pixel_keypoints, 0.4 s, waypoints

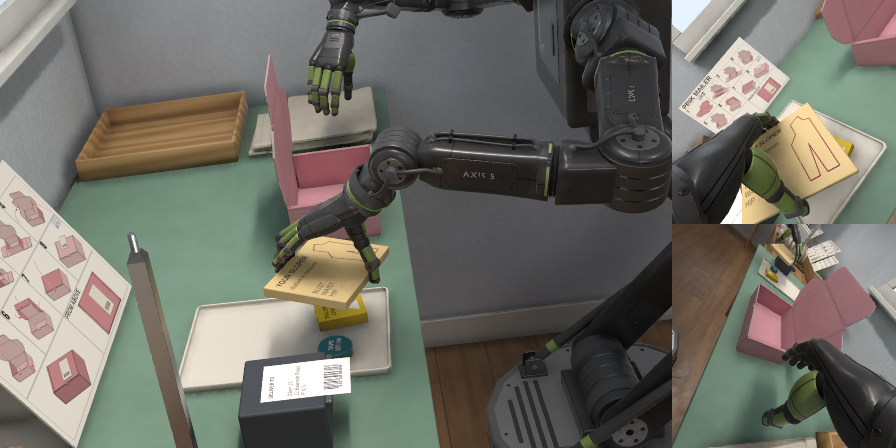R 8 -247 1973, 3 90 43, -34 41 -85, 83, tips 15 -2 125, 21 96 126, 4 95 125, -13 96 122, -27 96 106. L -5 66 1398, 4 89 46, 92 15 -35, 96, tips 15 16 120, 21 -116 117, 4 -117 118, -12 -116 116, -28 -113 96. Base. Camera 1598, -14 -88 -46

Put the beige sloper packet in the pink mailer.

R501229500511305500494328500t500500500i500500500m500499500r500500500l500500500 L514405545539526555465499535t498464504i499524507m502512503r501512504l500500500
